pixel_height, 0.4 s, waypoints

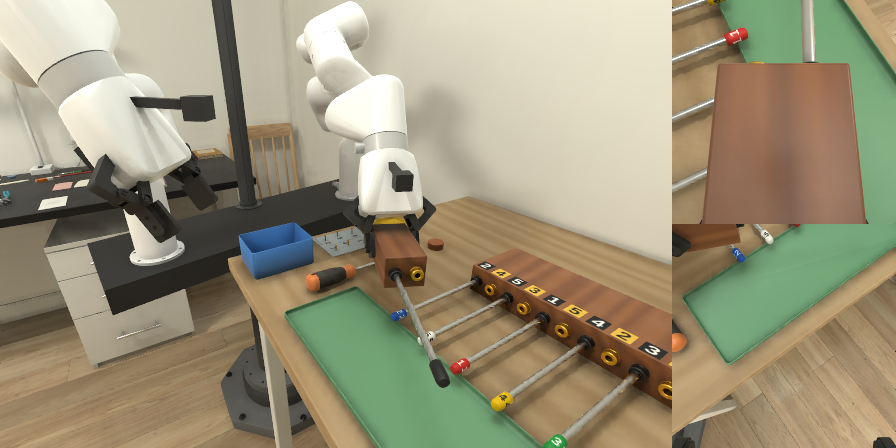R -184 147 388, 49 87 -5, -12 1 -99, 85. L 85 260 508, 2 86 -52, -100 -2 -8, 60. Camera 371, -1 40 92, 100 3 0

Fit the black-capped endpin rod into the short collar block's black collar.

R109215232499524501504 L362259109501467500480
